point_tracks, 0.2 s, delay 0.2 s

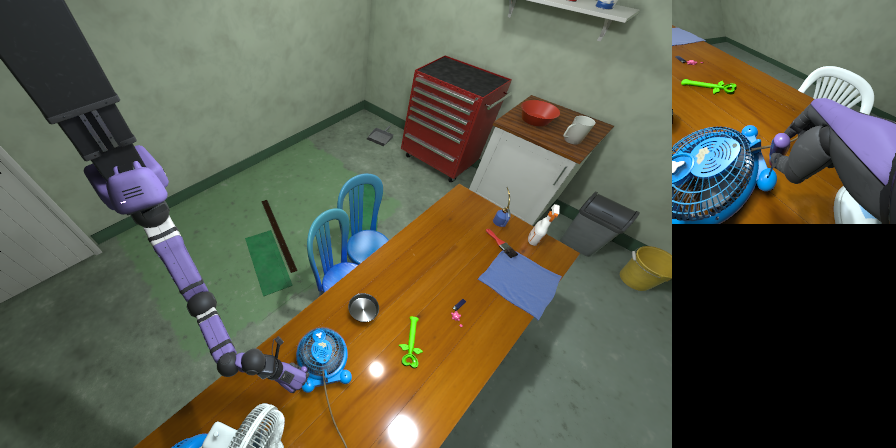R -119 544 1171, 22 32 92, 82 45 -35, 1, tips 15 31 121, 16 63 122, 7 32 70, -8 28 64, -17 31 56. Base. Camera 2238, 0 -65 -76
0: (291.5, 375.2, 1.060)
1: (300.4, 369.4, 1.174)
2: (305.0, 373.0, 1.167)
3: (0.015, 0.031, 0.121)
4: (0.016, 0.063, 0.122)
5: (0.007, 0.032, 0.070)
6: (-0.008, 0.028, 0.064)
7: (-0.017, 0.031, 0.056)
base: (0.000, 0.000, 0.000)

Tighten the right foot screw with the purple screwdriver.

0: (293.2, 377.1, 1.059)
1: (300.2, 369.9, 1.176)
2: (305.0, 372.4, 1.170)
3: (0.021, 0.068, 0.101)
4: (0.024, 0.023, 0.103)
6: (-0.008, 0.029, 0.063)
7: (-0.016, 0.031, 0.057)
